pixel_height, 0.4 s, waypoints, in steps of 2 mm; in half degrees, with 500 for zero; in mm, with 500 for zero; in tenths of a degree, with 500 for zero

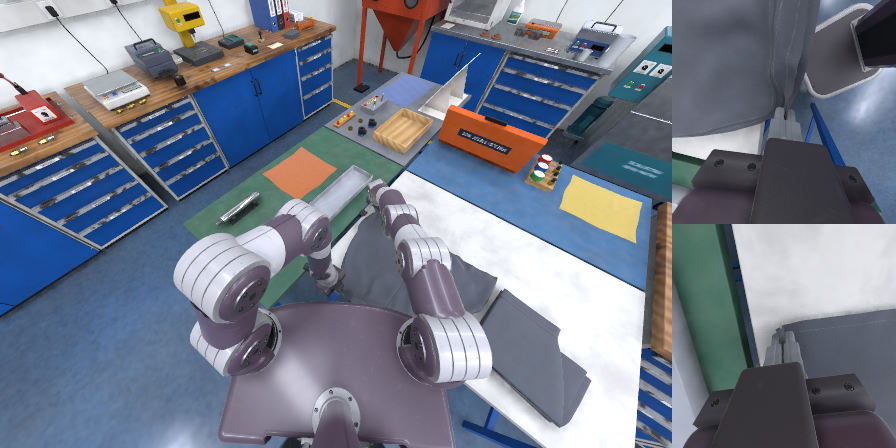R 204 853 643, 21 94 27, 79 0 -62, 6. L 3 850 263, 21 98 1, -63 15 -76, 3. Base. Camera 1691, 0 84 55, 100 0 0

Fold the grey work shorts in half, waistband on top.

R378209419500500500501 L336287421500502500497 B500500500
